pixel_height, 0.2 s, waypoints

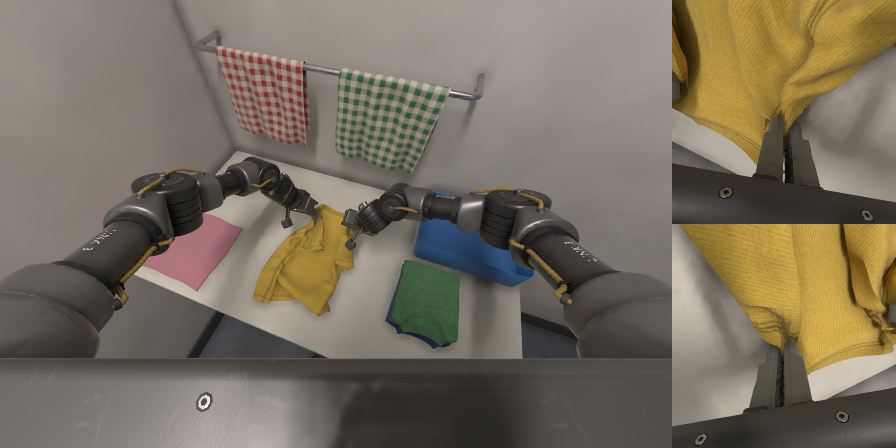R 57 715 472, -22 88 43, -92 -33 21, 4. L -77 716 522, 45 88 17, -83 33 45, 4. Base. Head 0 56. Camera 759, 0 83 56, 100 0 0

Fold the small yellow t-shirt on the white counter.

R352224032499510504499 L315213032498489498498 B500500500
